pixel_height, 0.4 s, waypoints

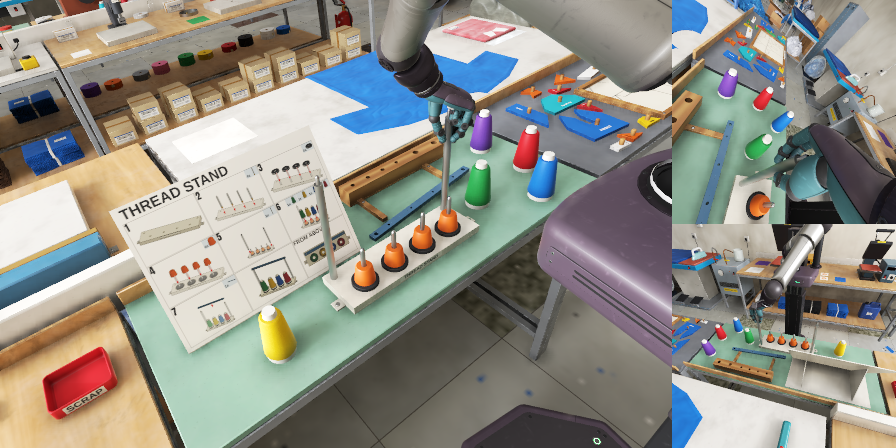R 182 468 811, 0 100 0, 96 0 28, 7, tips 14 35 124, 24 58 125, 6 55 125, -10 43 56, -22 41 51. Base. Camera 690, -7 64 76, 99 11 0

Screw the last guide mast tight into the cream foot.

R446134221499599500493t505515496i498493497m500496498r500499500l501500500 B500500500
